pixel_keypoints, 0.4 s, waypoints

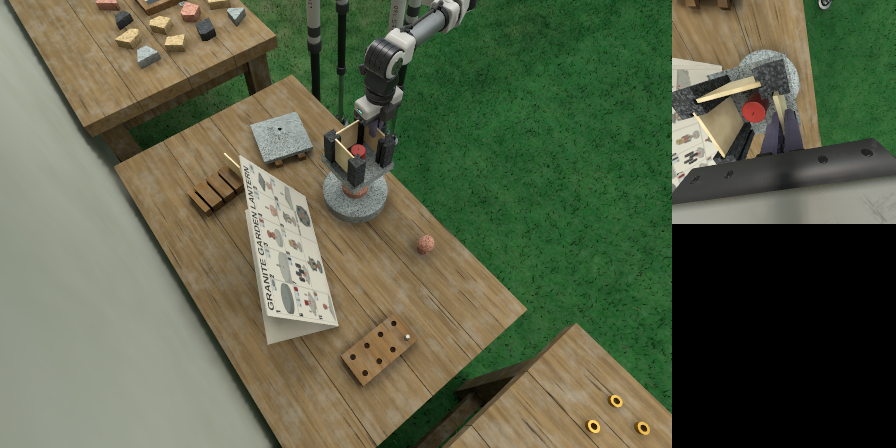R 101 -242 997, 0 46 89, 80 -53 27, 5. Base. Camera 1042, 0 -46 -89

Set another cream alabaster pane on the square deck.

R541313512530370508544358514
